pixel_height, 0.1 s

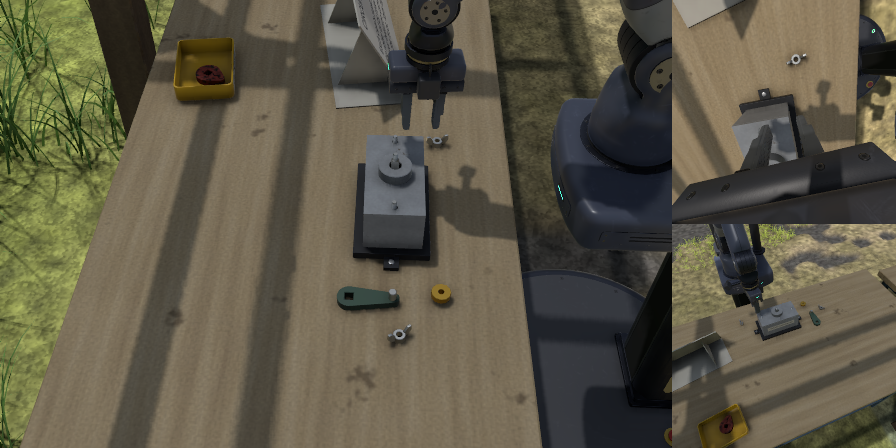R 126 830 953, -1 100 0, 100 1 4, 36. Base. Camera 958, -1 75 66, 100 1 0

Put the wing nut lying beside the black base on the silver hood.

R427115115500553500500 B500500500
